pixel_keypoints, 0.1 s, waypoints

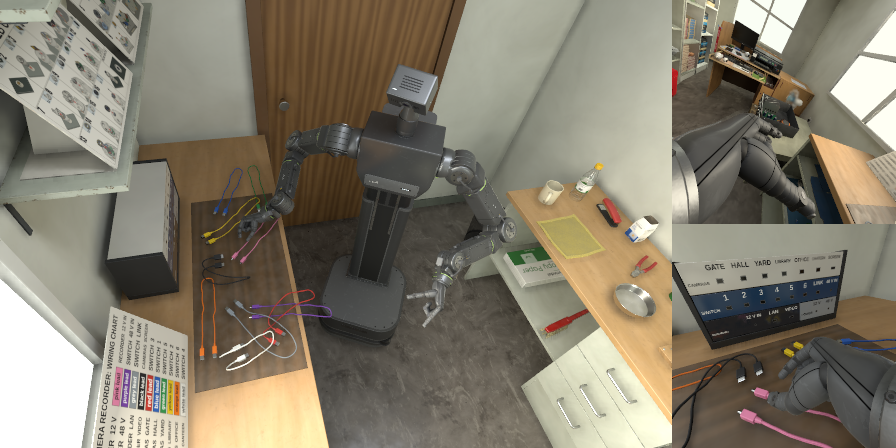R -356 50 1499, -35 93 11, -90 -37 23, 11, tips 12 23 105, 13 56 105, 5 37 62, -9 34 56, -18 33 50. L 257 273 1218, -89 46 1, -40 -78 48, 61, tips 13 11 103, 13 -88 104, 5 -37 62, -8 -34 56, -18 -32 50. Base. Camera 1282, 8 -65 -76

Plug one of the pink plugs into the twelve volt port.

R418481516411526516403519518t500500500i499500500m500500499r500499500l500499500 L614602499575613498585643502t500500500i500499500m500500500r500500500l500500500 B500500501
